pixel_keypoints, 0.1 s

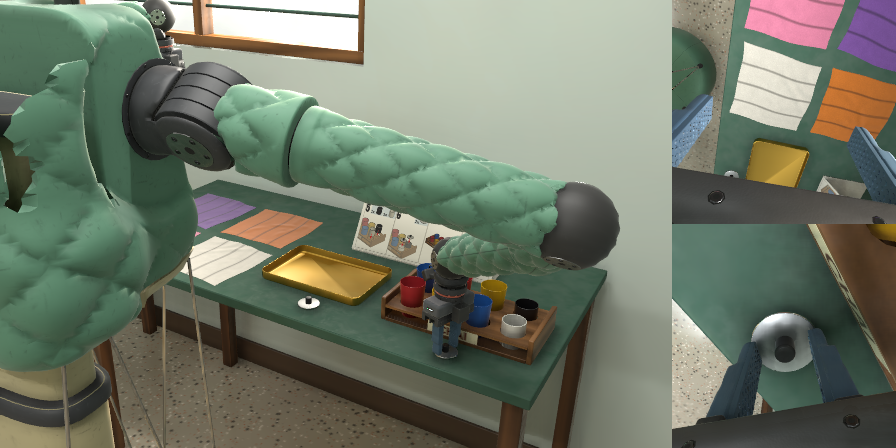R 237 261 1498, -1 92 39, 79 -23 57, 39. L -453 -338 1835, 0 92 39, 51 -33 79, 110. Base. Camera 1626, 1 -92 -39

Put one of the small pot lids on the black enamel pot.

R612605500599684501616671499 L326241500347303500312316500 B500500500
